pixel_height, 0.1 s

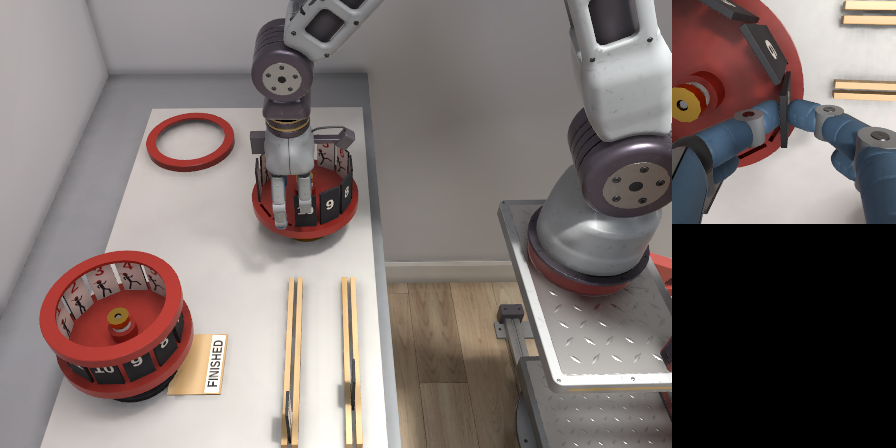R -65 651 685, -1 100 7, 6 7 -100, 0, tips 18 -7 147, 18 9 146, -18 41 147, -18 -41 146. Base. Camera 807, 0 72 70, 100 0 0

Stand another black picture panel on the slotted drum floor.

R292198157500500500505t500496499i500503499m500500500r500500500 B500500500
